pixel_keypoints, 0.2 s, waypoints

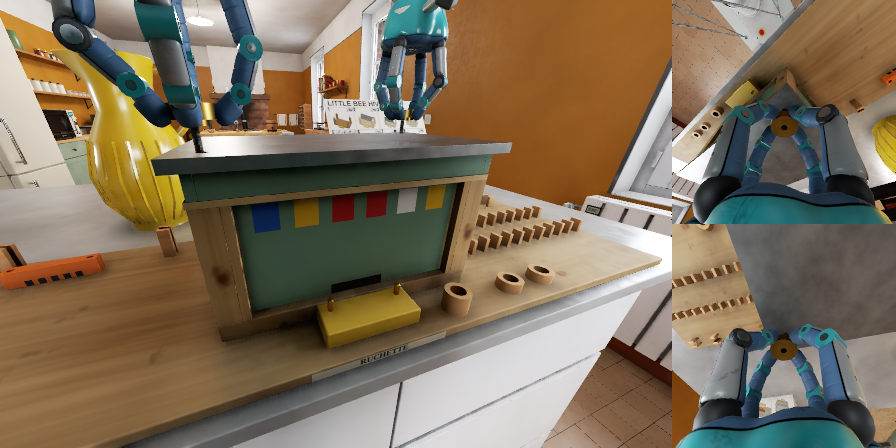R 102 -165 354, 1 91 41, -78 -25 57, 23, tips 0 -17 123, 17 0 122, 0 19 123, -19 0 123. L -98 -78 161, 2 91 42, -91 19 -36, 23, tips 0 17 123, 17 0 123, 0 -19 123, -20 0 122. Base. Head -17 24. Camera 209, 0 -91 -41

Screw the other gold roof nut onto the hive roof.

R577176501576332513558332489t500520488i475500484m498471483r528500483 L282064513328328526375327492t499482490i477497486m496530480r529497482 B500500500 E501500
